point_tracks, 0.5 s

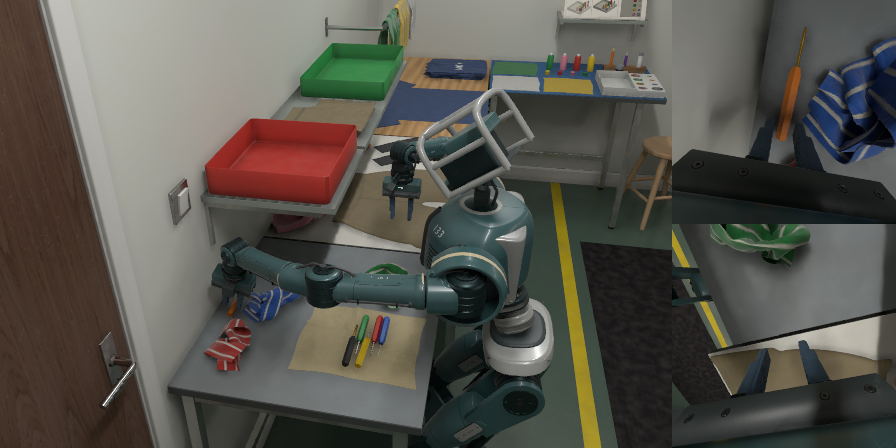R 199 -26 1894, 3 86 50, -97 -10 22, 41. L -288 219 1726, -15 71 69, 95 30 -10, 27. Base. Camera 1095, -3 -86 -51
0: (401.3, 179.1, 1.834)
1: (410.0, 215.3, 1.888)
2: (390.3, 213.4, 1.901)
10: (233.3, 273.4, 1.643)
11: (239.7, 304.2, 1.724)
12: (224.0, 298.9, 1.728)
base: (0.000, 0.000, 0.000)

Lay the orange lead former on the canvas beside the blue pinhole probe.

10: (233.3, 276.0, 1.649)
11: (239.6, 306.6, 1.729)
12: (224.0, 301.4, 1.734)
